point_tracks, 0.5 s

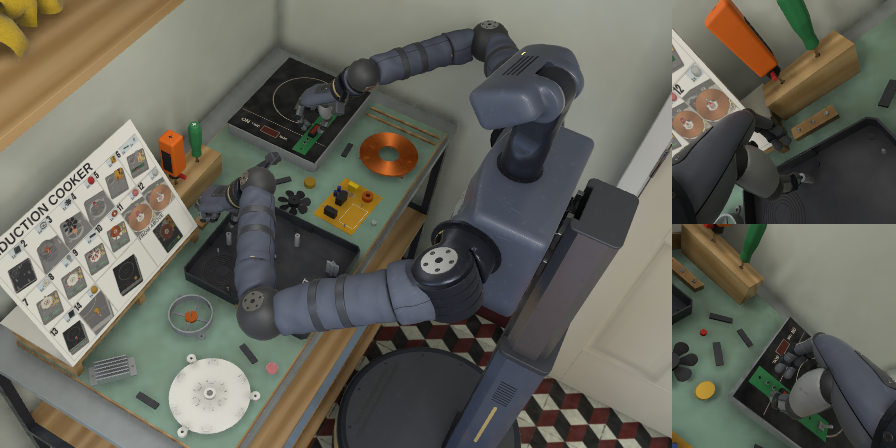R -57 -241 1819, -8 61 79, -93 -34 16, 24, tips 15 27 125, 23 67 125, 7 67 126, -10 40 66, -22 39 59. L -262 -12 1681, -8 61 79, 90 38 -21, 39, tips 15 -20 125, 23 -74 126, 6 -74 126, -10 -40 66, -22 -39 59. Base. Camera 2253, 8 -61 -79
0: (315.0, 88.9, 1.724)
1: (320.3, 128.3, 1.815)
2: (303.8, 122.7, 1.822)
3: (0.015, 0.027, 0.125)
4: (0.023, 0.067, 0.125)
5: (0.007, 0.067, 0.126)
6: (-0.010, 0.040, 0.066)
7: (-0.022, 0.039, 0.059)
10: (218.1, 183.5, 1.587)
11: (231.8, 222.9, 1.675)
12: (209.2, 213.0, 1.687)
13: (0.015, -0.020, 0.125)
14: (0.023, -0.074, 0.126)
15: (0.006, -0.074, 0.126)
16: (-0.010, -0.040, 0.066)
17: (-0.022, -0.039, 0.059)
base: (0.000, 0.000, 0.000)

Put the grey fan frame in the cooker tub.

0: (314.9, 88.8, 1.723)
1: (320.2, 128.1, 1.814)
2: (303.8, 122.5, 1.822)
3: (0.015, 0.028, 0.125)
5: (0.007, 0.067, 0.125)
7: (-0.021, 0.039, 0.059)
10: (223.2, 205.0, 1.552)
11: (249.8, 245.5, 1.641)
12: (200.6, 232.3, 1.652)
13: (0.015, 0.012, 0.123)
14: (0.023, -0.105, 0.125)
15: (0.006, -0.106, 0.125)
17: (-0.021, -0.039, 0.060)
